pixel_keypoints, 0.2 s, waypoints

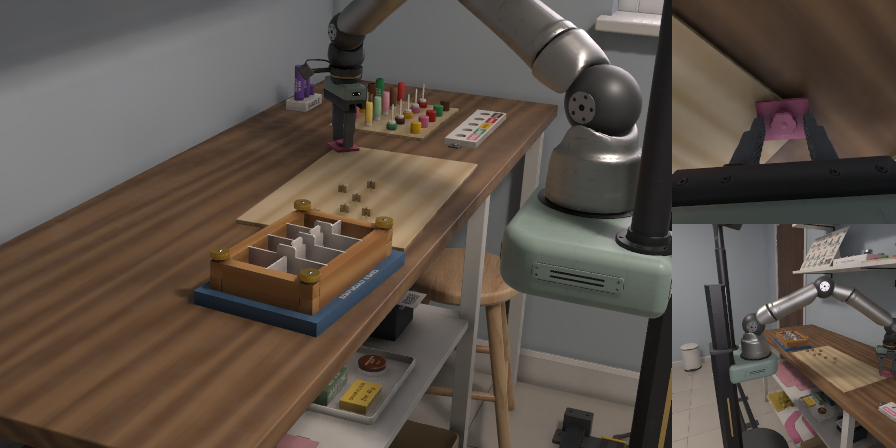R 15 -180 2180, -3 93 36, -40 -34 85, 42. Base. Camera 639, 4 -93 -36

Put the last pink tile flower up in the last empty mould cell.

R508287500
